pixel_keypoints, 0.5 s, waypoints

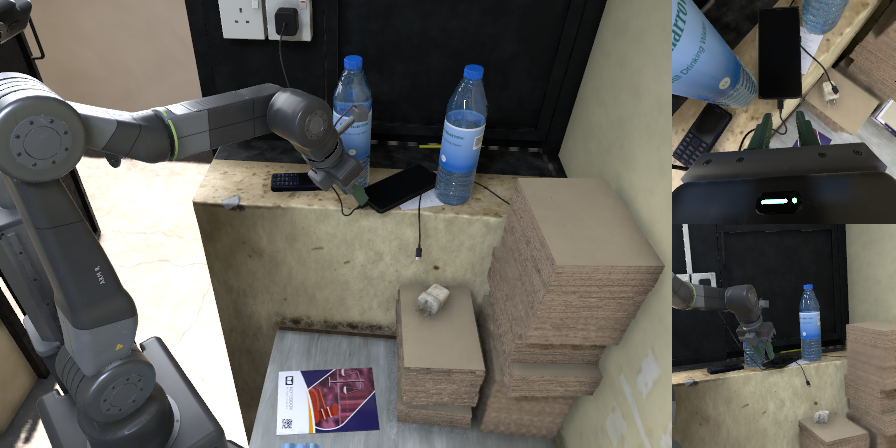R 33 -59 978, 39 46 80, 64 49 -59, 34. Camera 1013, -1 -77 -64

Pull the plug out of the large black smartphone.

R491400505507443505526462505
